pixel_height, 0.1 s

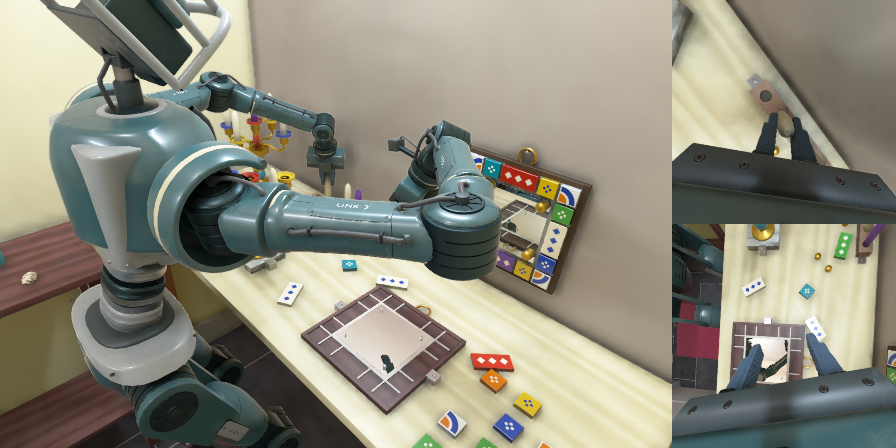R 122 465 762, -36 90 23, 54 0 84, 61. L -20 610 1235, 5 95 31, 99 -1 -14, 18. Base. Camera 707, 1 53 85, 100 -1 0

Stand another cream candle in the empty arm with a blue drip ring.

R392219242 L327171127500500500494
